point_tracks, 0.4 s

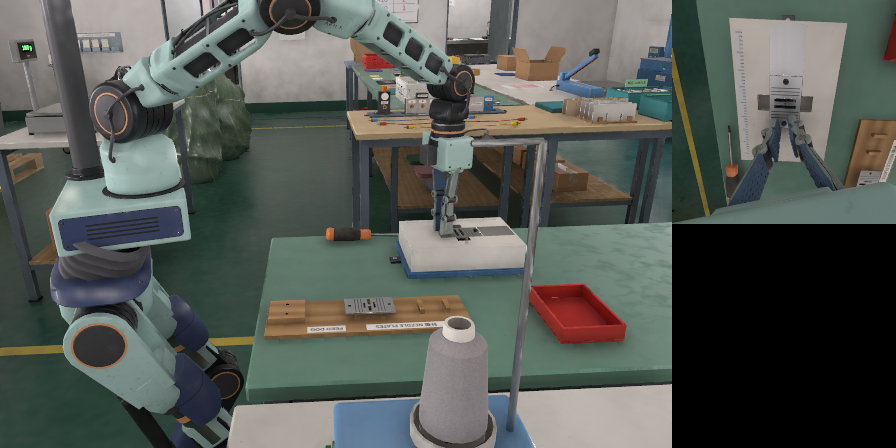R 219 -3 1100, 2 93 36, 34 33 -88, 15. Base. Camera 480, -2 -93 -36
0: (445.0, 164.7, 1.056)
1: (437.7, 219.0, 1.115)
2: (446.5, 224.6, 1.084)
base: (0.000, 0.000, 0.000)

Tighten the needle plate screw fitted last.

0: (445.0, 164.7, 1.056)
1: (439.5, 220.1, 1.109)
2: (444.5, 223.3, 1.091)
